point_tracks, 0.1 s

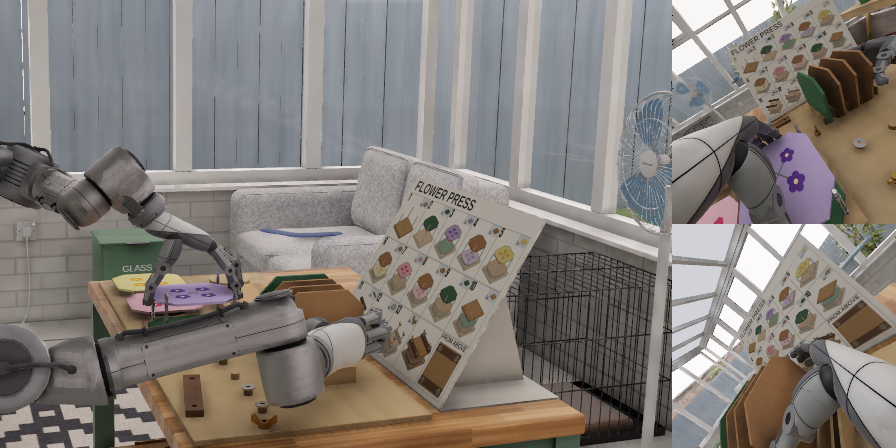R -24 142 1558, -34 -13 93, 94 -4 33, 104, tips 7 -31 120, 25 134 120, 6 135 120, -11 135 116. L -230 120 1713, 5 99 9, -93 8 -35, 104, tips 7 23 127, 25 -121 130, 7 -121 130, -11 -121 126. Base. Camera 526, 3 -98 -19
0: (347.3, 338.2, 1.447)
1: (278.9, 322.2, 1.538)
2: (358.1, 316.4, 1.579)
3: (0.007, -0.031, 0.120)
4: (0.025, 0.134, 0.120)
5: (0.006, 0.135, 0.120)
6: (-0.011, 0.135, 0.116)
10: (189.1, 223.4, 1.702)
11: (155.7, 300.8, 1.691)
12: (230.4, 293.0, 1.735)
13: (0.007, 0.023, 0.127)
14: (0.025, -0.121, 0.130)
15: (0.007, -0.121, 0.130)
16: (-0.011, -0.121, 0.126)
base: (0.000, 0.000, 0.000)

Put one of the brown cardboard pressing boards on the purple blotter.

0: (345.5, 337.8, 1.452)
1: (277.5, 321.8, 1.544)
2: (356.5, 316.1, 1.585)
3: (0.006, -0.033, 0.120)
4: (0.025, 0.133, 0.120)
5: (0.007, 0.134, 0.121)
10: (189.0, 240.0, 1.706)
11: (155.8, 317.4, 1.695)
12: (230.3, 309.2, 1.739)
13: (0.006, 0.014, 0.130)
14: (0.024, -0.116, 0.132)
15: (0.007, -0.119, 0.131)
16: (-0.011, -0.119, 0.127)
